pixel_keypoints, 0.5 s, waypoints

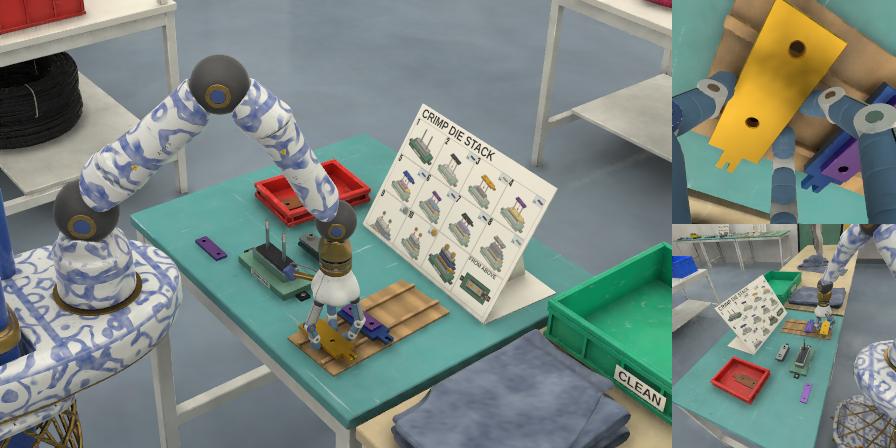R -2 205 1968, -1 84 55, 77 -34 54, 40, tips 0 -44 150, 17 10 147, -18 10 147. Base. Camera 1279, 1 -84 -55

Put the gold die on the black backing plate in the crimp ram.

R484493505475579506493567502t500519497i495487495m506486495 B500500500
